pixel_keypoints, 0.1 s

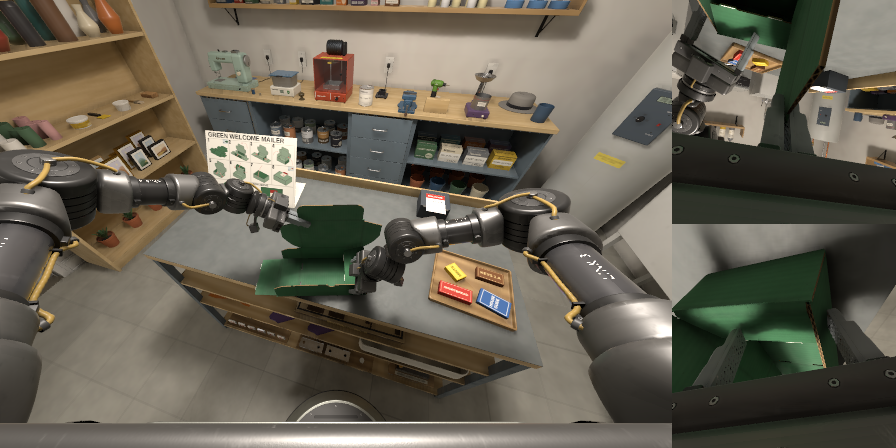R 57 167 720, -28 34 90, -9 92 -37, 86. L -91 -5 687, 85 34 41, -3 -74 67, 3. Base. Head 0 47. Camera 703, 0 -68 -73

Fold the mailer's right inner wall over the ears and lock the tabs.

R529565523519556525523608508 L433475504471495498470499507 B500500500
